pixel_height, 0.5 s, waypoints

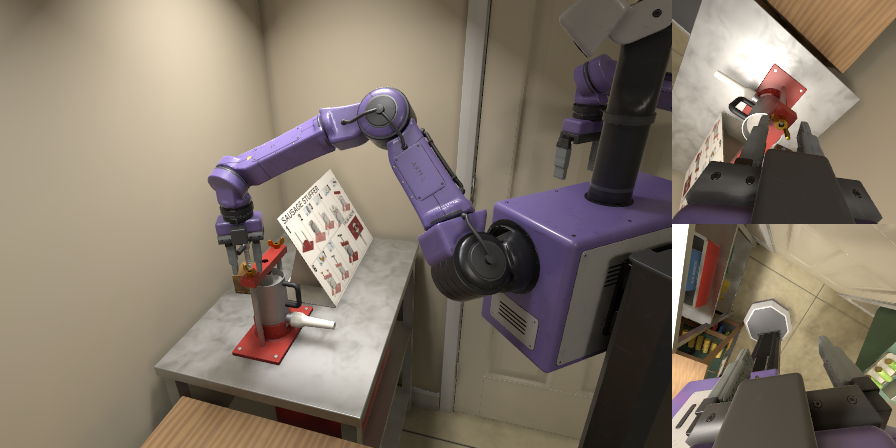R 554 344 938, 0 100 0, 94 0 34, 94. L -229 478 797, 0 100 0, -99 0 -13, 42. Base. Camera 722, -3 43 90, 100 6 0

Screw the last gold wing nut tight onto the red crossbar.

R576169378 L248268236500450500500 B500500500
